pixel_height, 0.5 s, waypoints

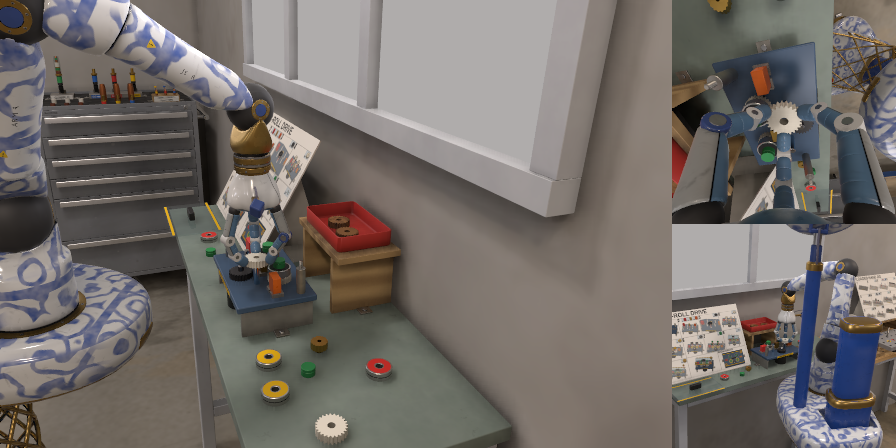R -129 386 821, 1 100 -1, -95 1 31, 33, tips 0 -25 146, 22 13 146, -21 11 146. Base. Camera 502, 1 37 93, 100 -2 0

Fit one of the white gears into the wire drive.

R255255113500500500486t500510496i489492495m513493494 B500500500
